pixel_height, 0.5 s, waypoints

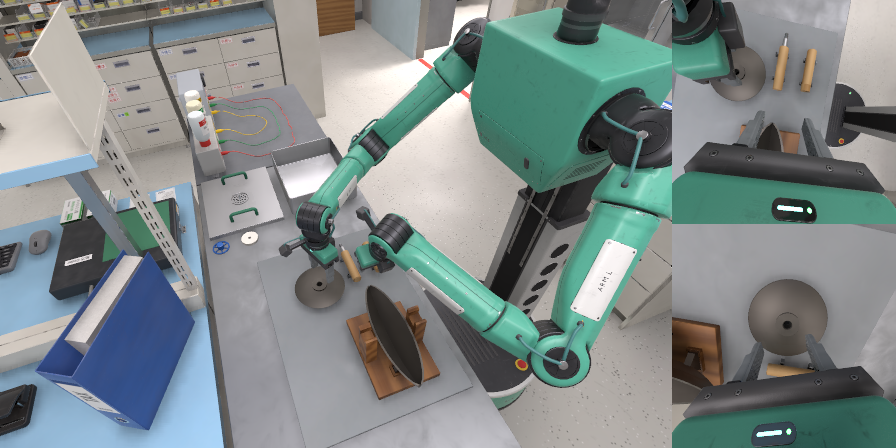R -90 850 635, 1 100 -3, -64 3 77, 62. L 51 762 587, -13 92 37, 94 -1 34, 56. Base. Camera 942, -4 72 69, 100 6 0

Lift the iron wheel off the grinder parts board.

R320274069504511500500 L371257176499500501500 B500500500
